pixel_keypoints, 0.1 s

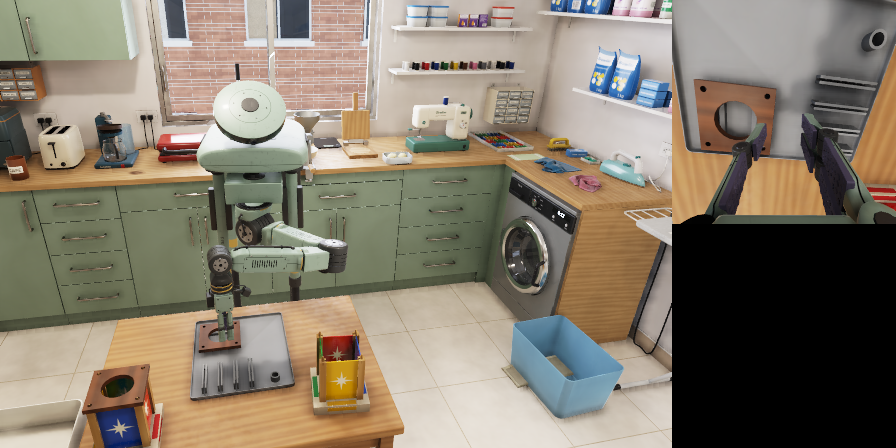R -343 329 1489, -2 92 39, 33 38 -87, 44. Base. Camera 1803, 2 -90 -43

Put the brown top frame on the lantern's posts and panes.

R380613516384651518384670519 B500500500
